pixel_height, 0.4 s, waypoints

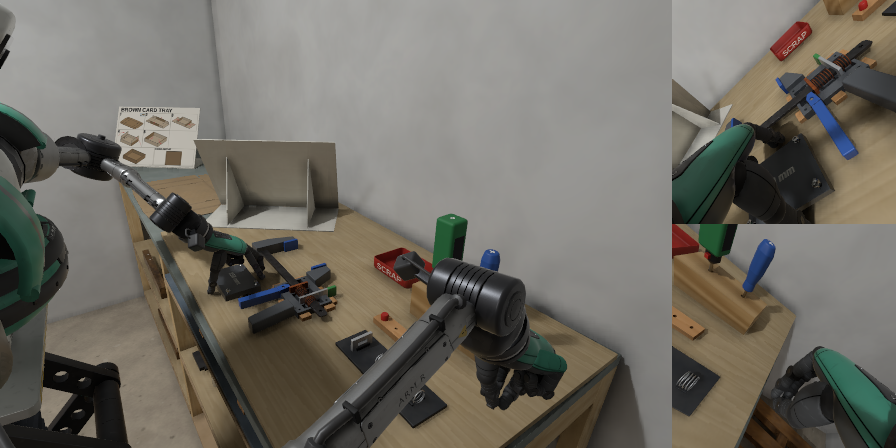R 199 385 353, -1 100 0, 84 0 54, 0, tips 15 41 124, 23 50 125, 6 50 125, -10 41 61, -21 40 54. L -228 480 768, 1 100 6, -85 4 -53, 96, tips 15 12 123, 24 -106 124, 7 -106 125, -10 -41 64, -22 -40 58. Base. Camera 508, 0 40 92, 100 0 0

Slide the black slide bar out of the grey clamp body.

Rt500503500i500498500m500499500r500500500l501500500 L235279031500500500500t500500500i500500500m500500500r500500502l501501502
